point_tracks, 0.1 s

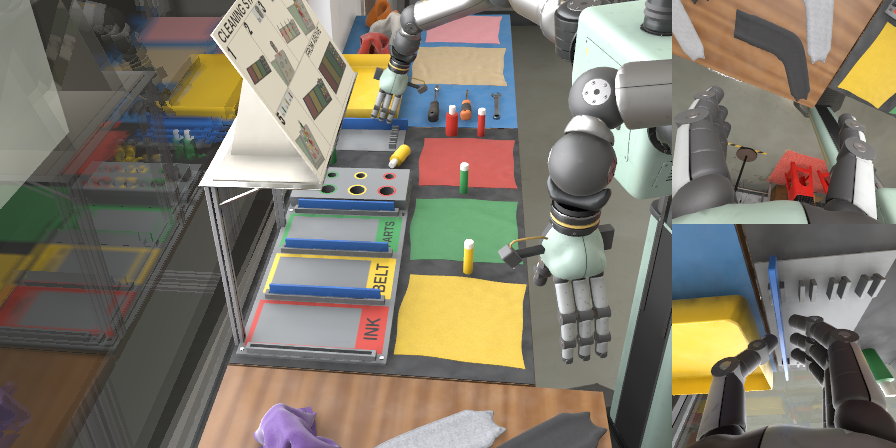R 135 -318 2221, -25 76 60, -15 58 -80, 13, tips 0 -16 145, 23 14 147, 0 15 147, -23 15 146. L 306 118 1042, 7 81 58, -17 -56 81, 126, tips 0 76 145, 23 -74 147, 0 -74 147, -23 -74 147. Base. Camera 1097, -7 -81 -58
0: (393.9, 76.6, 2.149)
1: (382.4, 110.3, 2.234)
2: (381.1, 115.7, 2.207)
3: (0.000, -0.016, 0.145)
4: (0.023, 0.014, 0.147)
5: (0.000, 0.015, 0.147)
6: (-0.023, 0.015, 0.146)
10: (570.4, 239.1, 0.973)
11: (540.1, 276.4, 1.101)
12: (583.7, 347.3, 0.983)
13: (0.000, 0.076, 0.145)
14: (0.023, -0.074, 0.147)
15: (0.000, -0.074, 0.147)
16: (-0.023, -0.074, 0.147)
base: (0.000, 0.000, 0.000)

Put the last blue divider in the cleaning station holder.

0: (394.0, 78.3, 2.152)
1: (382.4, 111.9, 2.237)
2: (381.2, 117.3, 2.210)
4: (0.023, 0.014, 0.146)
6: (-0.023, 0.014, 0.146)
10: (570.3, 239.0, 0.973)
11: (540.0, 276.3, 1.101)
12: (583.6, 347.3, 0.983)
base: (0.000, 0.000, 0.001)
